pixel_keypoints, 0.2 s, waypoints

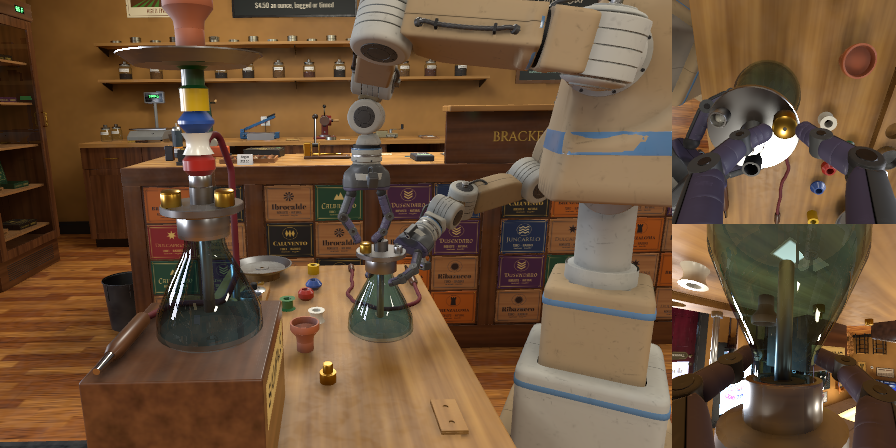R 97 110 1042, -67 59 -46, 65 16 -74, 49, tips 0 -32 145, 0 33 146. L 61 25 998, 1 97 22, -99 4 -13, 20, tips 0 18 146, 0 -18 146. Base. Camera 462, -1 -97 -22

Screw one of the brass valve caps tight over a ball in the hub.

R578526501536574496555583507t500524493i500465489 L529428500518517500540516501t500500500i500500500 B500500500
